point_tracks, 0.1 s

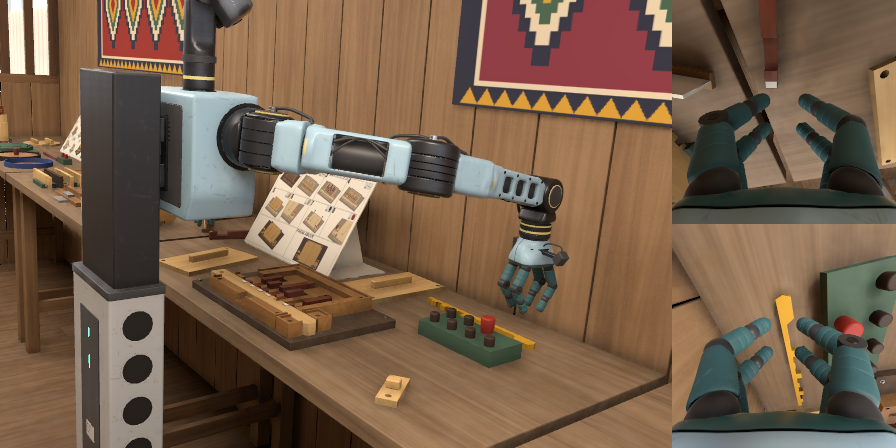R 377 156 1374, -6 97 21, -91 3 -42, 25, tips 19 -21 131, 19 21 131, -19 20 131, -19 -21 131. L -384 -12 2016, -6 98 21, 37 22 -91, 28, tips 19 22 131, 19 -22 131, -19 -23 131, -19 23 131. Base. Camera 1313, 6 -97 -22
0: (532.4, 243.2, 1.348)
1: (533.8, 300.8, 1.384)
2: (515.9, 302.7, 1.365)
3: (0.019, -0.021, 0.131)
4: (0.019, 0.021, 0.131)
5: (-0.019, 0.020, 0.131)
6: (-0.019, -0.021, 0.131)
10: (204.3, 178.0, 1.991)
11: (204.9, 220.5, 1.994)
12: (201.7, 217.0, 2.038)
13: (0.019, 0.022, 0.131)
14: (0.019, -0.022, 0.131)
15: (-0.019, -0.023, 0.131)
16: (-0.019, 0.023, 0.131)
base: (0.000, 0.000, 0.000)

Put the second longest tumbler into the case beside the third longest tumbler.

0: (532.5, 243.4, 1.349)
1: (533.9, 300.9, 1.384)
2: (516.0, 302.8, 1.365)
4: (0.019, 0.020, 0.131)
5: (-0.019, 0.020, 0.130)
10: (220.4, 177.0, 2.019)
11: (221.1, 218.9, 2.023)
12: (217.6, 215.4, 2.066)
13: (0.019, 0.023, 0.131)
